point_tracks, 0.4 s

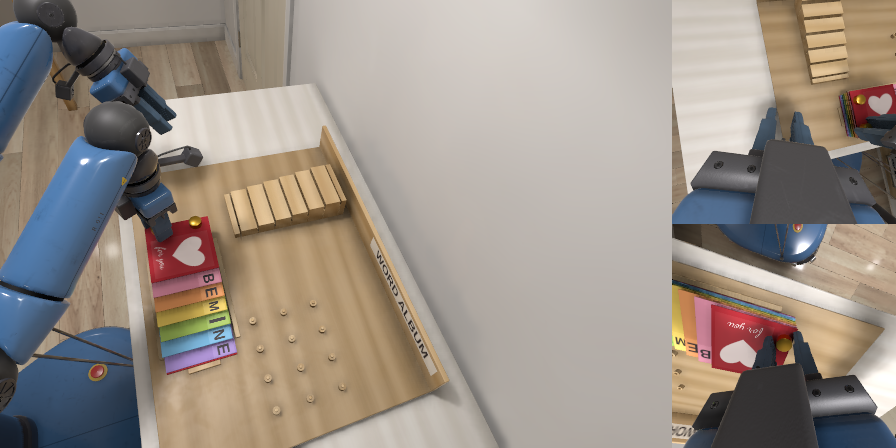R -314 4 700, -14 56 82, -74 -61 29, 28. L -320 -193 744, 45 50 74, 0 83 -56, 24. Base. Camera 692, 14 -55 -82
0: (138.1, 181.5, 0.601)
1: (164.4, 233.9, 0.693)
2: (147.8, 217.1, 0.707)
10: (107.2, 68.8, 0.655)
11: (160.4, 127.6, 0.731)
12: (166.0, 111.5, 0.756)
base: (0.000, 0.000, 0.000)

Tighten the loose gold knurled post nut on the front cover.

0: (138.2, 181.7, 0.602)
1: (160.5, 228.4, 0.698)
2: (151.8, 222.7, 0.702)
